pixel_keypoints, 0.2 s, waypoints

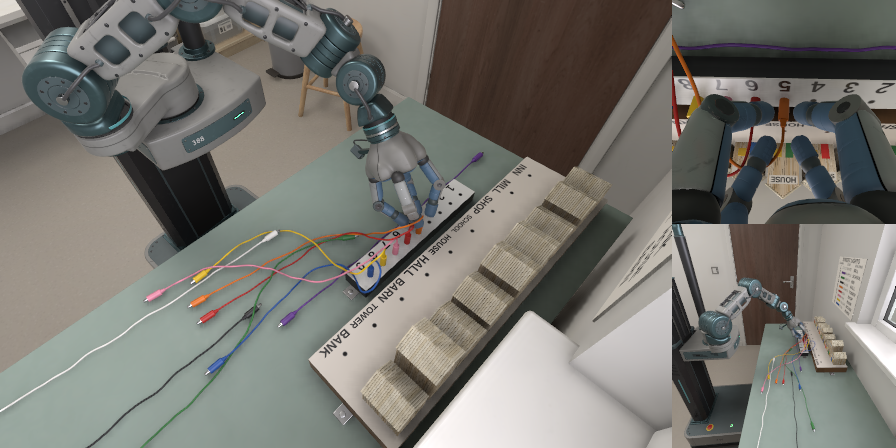R 151 -21 738, 42 83 38, 90 -32 -31, 31, tips 0 -27 159, 26 0 159, 0 24 158, -25 0 158. Camera 1404, -5 -60 -80

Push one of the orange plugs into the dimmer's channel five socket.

R549374483561468483584455485t500504498i496500498m500498500r503500499
